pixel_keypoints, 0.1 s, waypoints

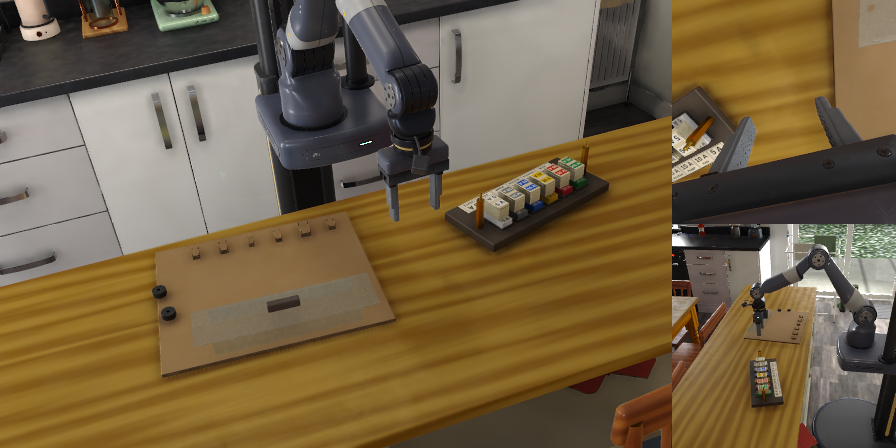R 138 -29 1216, 9 81 58, -94 27 -23, 66. Base. Camera 823, -9 -81 -58

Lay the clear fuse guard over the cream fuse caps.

R537409476563488478518510477 B501500500
